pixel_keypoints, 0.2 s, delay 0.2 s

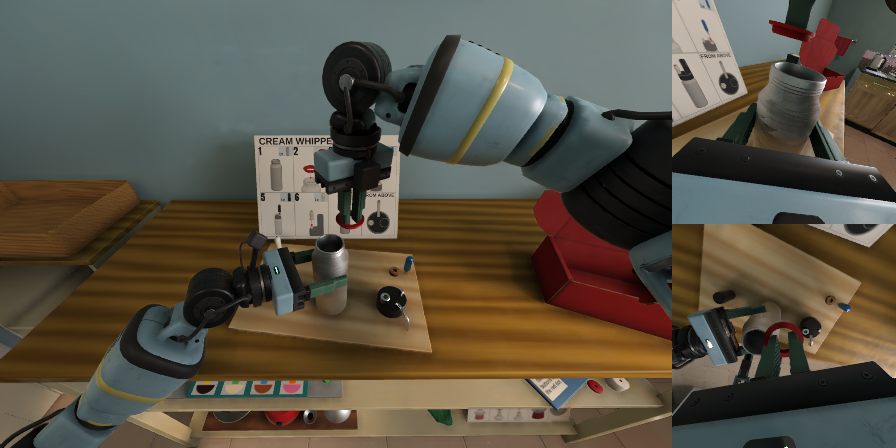R 26 -12 399, 0 78 62, 88 -30 38, 14. L -8 83 437, 90 -15 41, 42 56 -72, 68. Base. Head 0 38. Camera 462, 0 -79 -62

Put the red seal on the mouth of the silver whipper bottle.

R510412353497526372519513387 L433585500504585505488541495 B500500500
